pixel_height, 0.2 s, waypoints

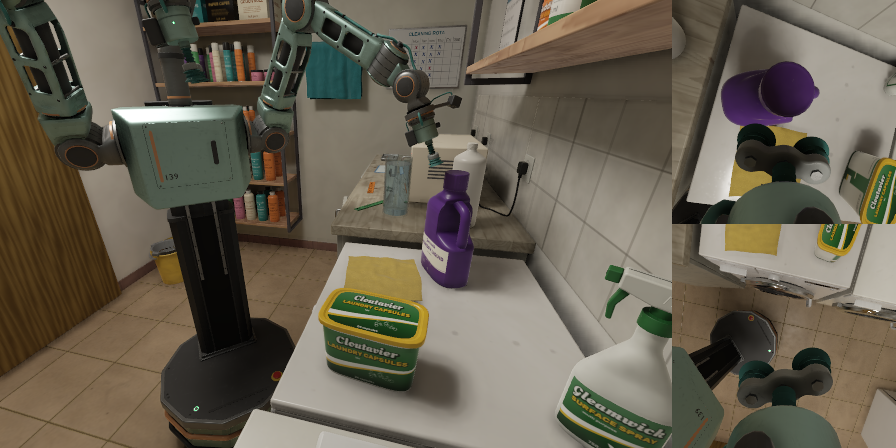R -242 -23 583, 20 98 3, 22 -2 -97, 40. L 242 160 734, 35 92 -19, -21 -12 -97, 40. Camera 466, 0 40 92, 100 1 0

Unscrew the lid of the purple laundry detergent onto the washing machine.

R197080489 L436161312505502506500
